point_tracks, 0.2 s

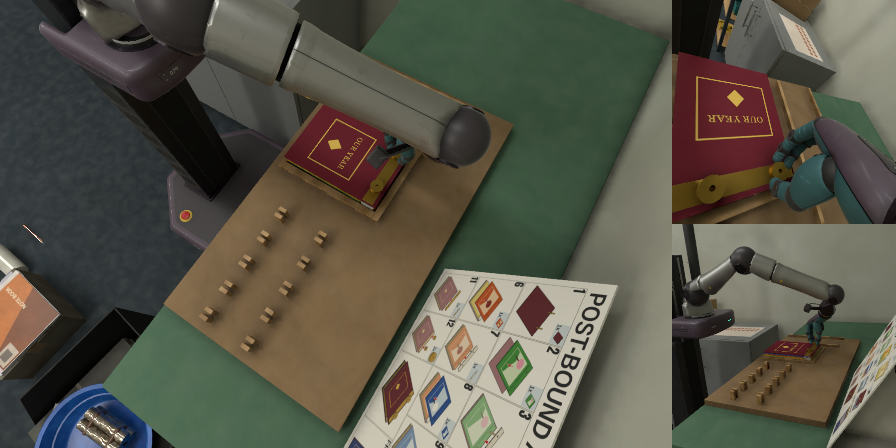R 119 -138 721, 4 34 94, -31 -89 34, 16, tips 15 29 124, 24 61 125, 7 60 125, -10 43 56, -22 41 51. Base. Camera 702, -4 -34 -94
0: (405.9, 111.8, 0.608)
1: (400.9, 158.5, 0.715)
2: (393.9, 142.8, 0.727)
3: (0.015, 0.029, 0.124)
4: (0.024, 0.061, 0.125)
5: (0.007, 0.060, 0.125)
6: (-0.010, 0.043, 0.056)
7: (-0.022, 0.041, 0.051)
base: (0.000, 0.000, 0.000)

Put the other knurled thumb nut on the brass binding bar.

0: (406.5, 111.7, 0.608)
1: (396.8, 155.4, 0.718)
2: (398.8, 145.8, 0.724)
3: (0.015, 0.044, 0.120)
4: (0.023, 0.054, 0.122)
5: (0.005, 0.053, 0.122)
7: (-0.021, 0.041, 0.051)
